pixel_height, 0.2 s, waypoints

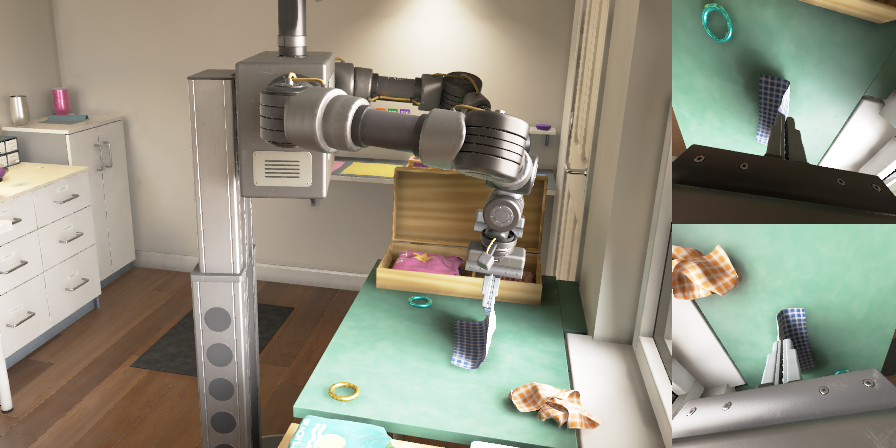R 317 571 1266, -3 99 15, -97 -7 25, 2. L 376 575 1491, -11 99 -12, 96 8 -25, 2. Base. Camera 742, 0 31 95, 100 -1 0

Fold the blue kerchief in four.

R495307156500500503502 L498268151501500504502 B500500500
